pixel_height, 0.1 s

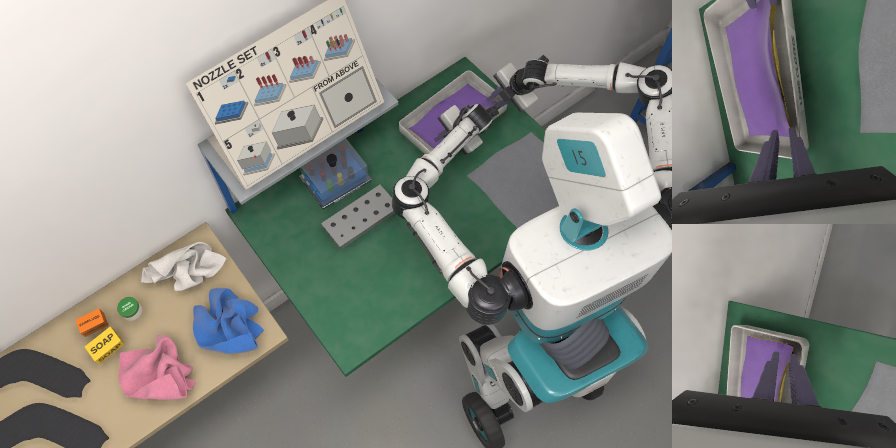R 320 1713 1291, -29 89 35, 57 45 -69, 18. L 154 1713 1155, -29 89 35, 56 45 -69, 18. Base. Camera 1763, -8 88 46, 100 9 0

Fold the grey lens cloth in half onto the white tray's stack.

R496099067500500500500 L444140066500500500500 B500500500
